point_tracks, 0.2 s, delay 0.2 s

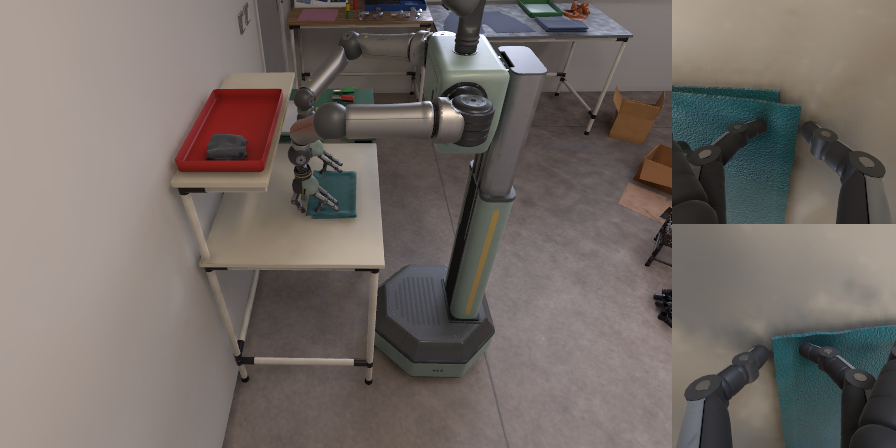R -83 -216 1763, 10 74 66, 99 -4 -11, 28, tips 0 -24 145, 23 103 129, 0 22 146, -23 103 129. L -96 -56 1587, 11 75 66, -99 4 12, 32, tips 0 26 145, 23 -103 129, 0 -24 146, -23 -97 134. Base. Camera 1039, -2 -74 -67
0: (310.4, 144.4, 1.684)
1: (308.7, 170.2, 1.766)
2: (320.4, 169.5, 1.760)
3: (0.000, -0.024, 0.145)
4: (0.023, 0.103, 0.129)
5: (0.000, 0.022, 0.146)
6: (-0.023, 0.103, 0.129)
10: (303.7, 181.2, 1.508)
11: (301.8, 208.0, 1.590)
12: (315.8, 207.4, 1.584)
13: (0.000, 0.026, 0.145)
14: (0.023, -0.103, 0.129)
15: (0.000, -0.024, 0.146)
16: (-0.023, -0.097, 0.134)
base: (0.000, 0.000, 0.000)

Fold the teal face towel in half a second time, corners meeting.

0: (311.7, 144.5, 1.684)
1: (311.4, 170.1, 1.766)
2: (319.6, 169.8, 1.762)
3: (0.000, -0.016, 0.145)
4: (0.023, 0.102, 0.129)
5: (0.000, 0.015, 0.146)
10: (305.7, 182.3, 1.509)
11: (305.2, 208.9, 1.591)
12: (315.7, 208.6, 1.586)
13: (0.000, 0.018, 0.145)
15: (0.000, -0.019, 0.147)
16: (-0.023, -0.102, 0.129)
